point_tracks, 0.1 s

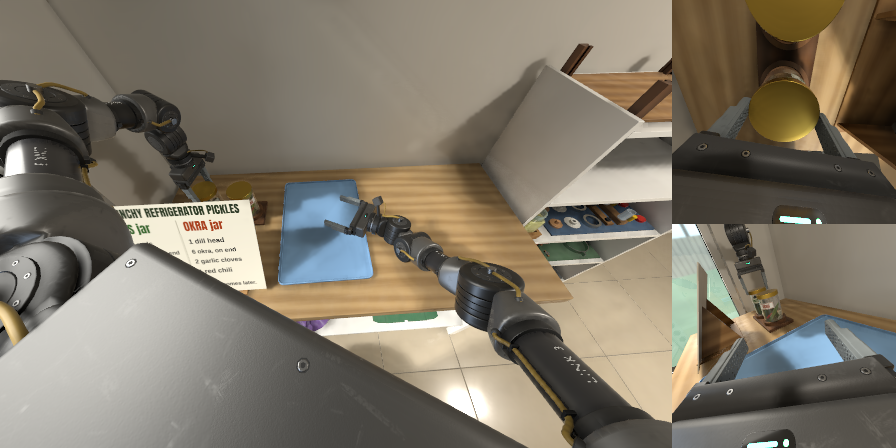R 0 -45 752, -90 -31 30, 43 -72 54, 108. L -474 -120 795, 0 59 81, -9 80 -59, 89. Base. Head 26 53. Camera 719, 0 -59 -80
0: (368.8, 220.6, 0.716)
1: (326.3, 223.3, 0.717)
2: (342.9, 196.9, 0.786)
10: (182.8, 161.5, 0.698)
11: (194.3, 200.4, 0.763)
12: (208.0, 178.6, 0.827)
base: (0.000, 0.000, 0.000)
head: (0.449, 0.933)

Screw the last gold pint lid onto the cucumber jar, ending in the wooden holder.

0: (368.9, 220.7, 0.716)
1: (326.4, 223.4, 0.717)
2: (342.9, 196.9, 0.786)
10: (183.3, 162.6, 0.700)
11: (195.6, 199.8, 0.769)
12: (207.5, 180.6, 0.825)
